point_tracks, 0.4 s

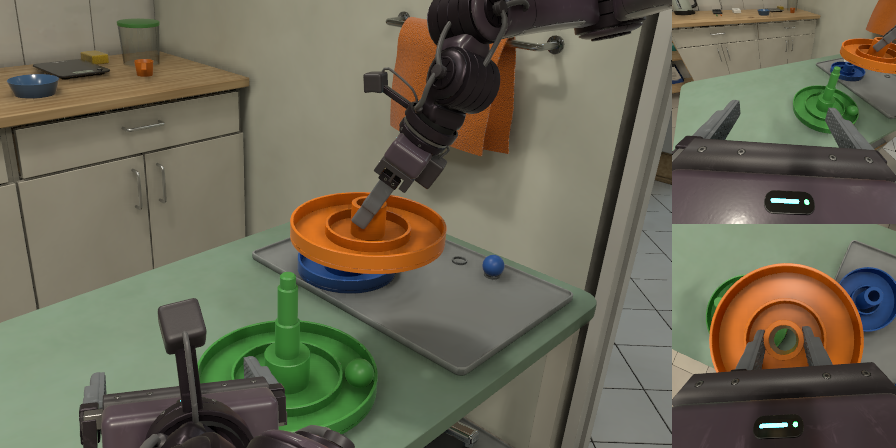R 43 -19 889, -50 71 49, 31 -38 87, 45. L -128 127 546, -31 -12 94, 95 -4 31, 110. Base. Camera 573, 4 -91 -42
0: (419.1, 138.2, 0.830)
1: (360.8, 218.2, 0.861)
2: (373.9, 200.0, 0.918)
10: (194.0, 443.5, 0.433)
11: (256.4, 370.8, 0.566)
12: (91.6, 389.4, 0.526)
base: (0.000, 0.000, 0.000)

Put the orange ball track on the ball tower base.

0: (363.1, 132.5, 0.776)
1: (306.6, 220.4, 0.802)
2: (313.9, 203.1, 0.850)
10: (193.2, 444.1, 0.433)
11: (255.9, 371.1, 0.566)
12: (90.8, 389.7, 0.526)
